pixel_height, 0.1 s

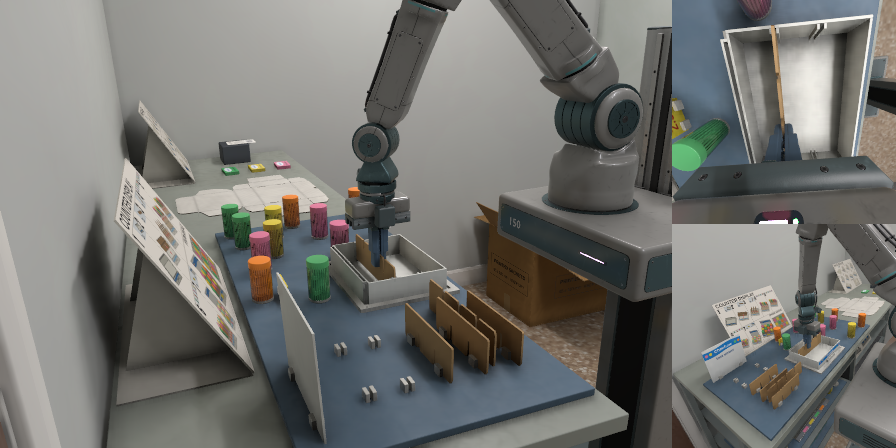R 61 400 959, 0 100 -1, 95 0 32, 2. Camera 467, -2 32 95, 100 5 0

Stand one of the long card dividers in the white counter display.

R378261061500500500498
